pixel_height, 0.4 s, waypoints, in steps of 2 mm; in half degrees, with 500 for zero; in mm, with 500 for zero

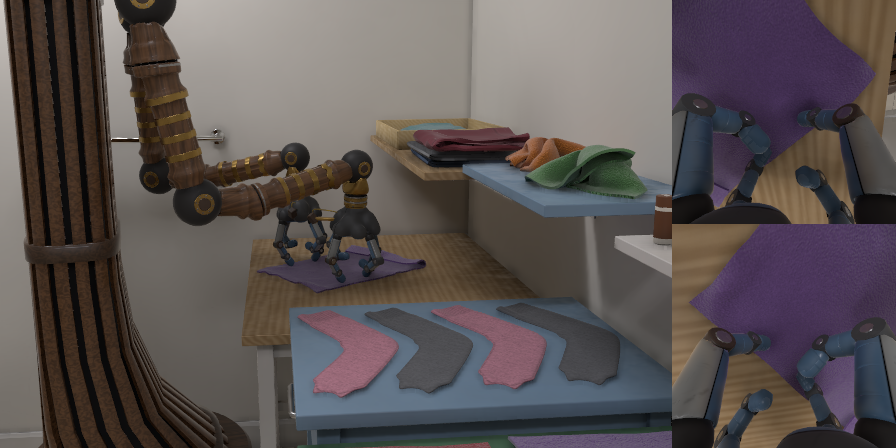R 38 522 1891, -3 100 6, 77 -1 64, 61, tips 0 -39 177, 34 0 132, 0 42 179, -34 0 133. L -102 521 2063, 5 100 -5, -78 1 -63, 62, tips 0 39 177, 35 0 132, 0 -42 179, -34 0 132. Camera 1282, 0 20 98, 100 1 0

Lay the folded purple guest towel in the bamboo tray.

R353273379500500500501t500500499i500500500m500500500r500500500 L301257380500500500482t500488500i499500501m500506501r500500500
